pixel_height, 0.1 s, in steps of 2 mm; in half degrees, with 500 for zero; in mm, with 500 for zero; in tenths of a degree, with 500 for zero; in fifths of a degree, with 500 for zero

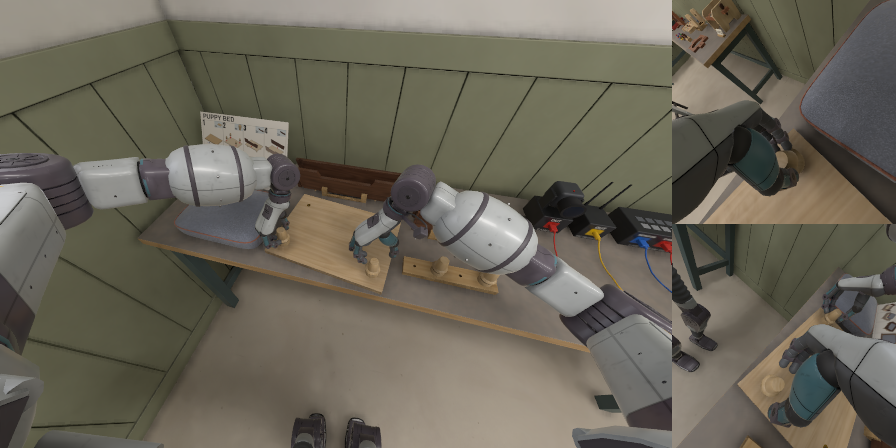R 124 573 361, 29 96 -2, -95 29 7, 65, tips 22 15 153, 33 100 155, 9 100 154. L -196 629 487, 18 96 22, 59 -29 76, 34, tips 26 -31 153, 34 -82 155, 9 -87 155. Base. Head 5 50. Camera 1527, 0 77 64, 100 0 0

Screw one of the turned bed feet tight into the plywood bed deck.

R376254477500500500501t500501500i500500500m500500500 L281232448500505500501t499501500i500501500m500498500 B500500500 E500500
